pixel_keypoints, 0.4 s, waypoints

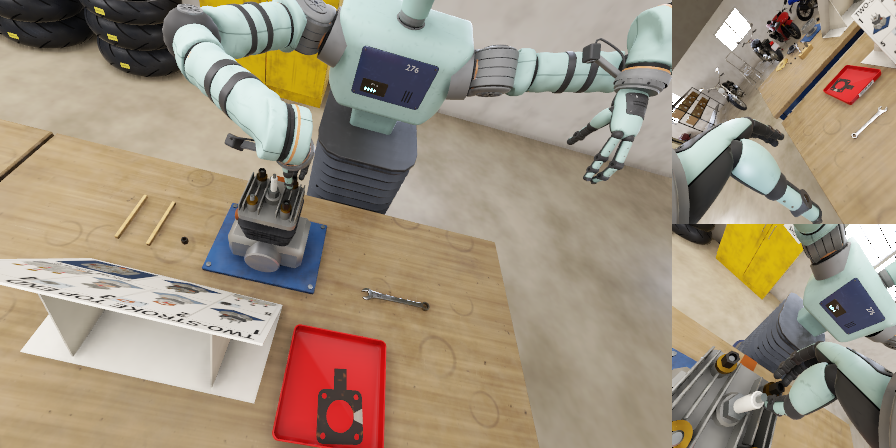R -83 -89 597, -20 59 78, 36 -69 62, 22, tips 13 22 105, 20 57 105, 5 57 105. L 442 -120 539, -20 57 80, 14 -79 60, 81, tips 13 10 103, 18 -89 104, 3 -90 105. Base. Camera 665, 20 -57 -79

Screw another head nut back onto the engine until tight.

R464357494463445503452420494i500500500m500500500 L812309500
